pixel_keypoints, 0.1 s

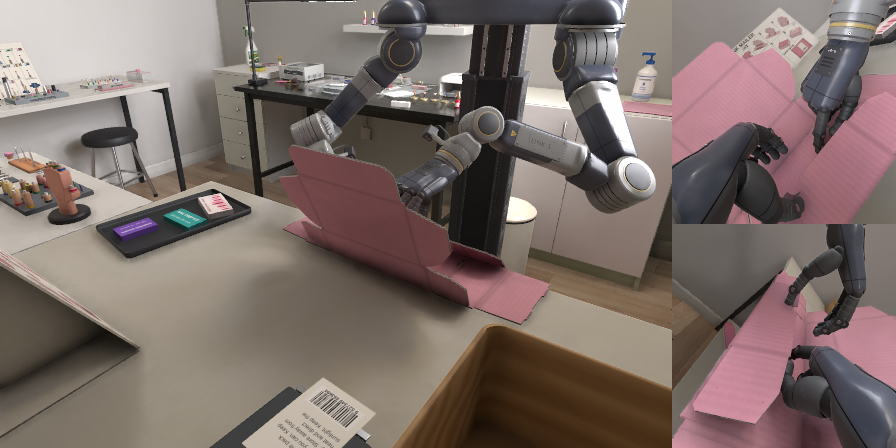R 13 28 963, -9 97 20, 69 21 -70, 0, tips 33 78 94, 28 114 120, 6 40 64, -10 37 59, -22 38 55. L 129 3 886, -19 92 34, 86 -2 51, 59, tips 15 -11 124, 21 -84 125, 4 -85 125, -12 -85 122, -27 -87 109. Base. Camera 1242, -2 -89 -45

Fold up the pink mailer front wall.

R512439503501520506509524506t500500500i505480506m500499500r500500501l500500500 L585407495586496495557498501t500493500i500501501m500500500r500500500 B500500500
